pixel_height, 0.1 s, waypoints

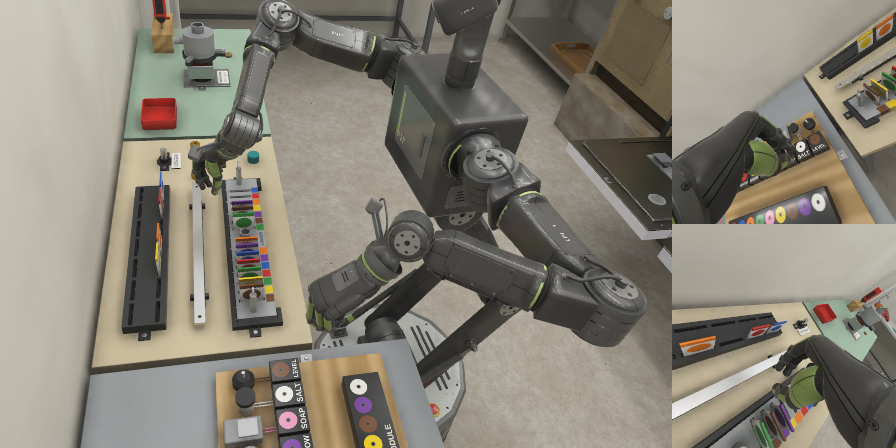R -219 821 1001, 1 100 -4, -72 4 69, 17, tips 15 31 124, 24 63 125, 6 63 125, -10 40 66, -21 39 60. L 55 741 571, -1 100 0, 96 1 28, 0, tips 15 -42 124, 24 -50 125, 6 -50 125, -10 -42 60, -22 -40 55. Base. Camera 947, 6 67 74, 100 -9 0

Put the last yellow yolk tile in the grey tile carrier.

R192200125501468501499t500500500r500500500l499500500 L327320206t500498499i499501500m500501499r500500499l501501499 B500500499
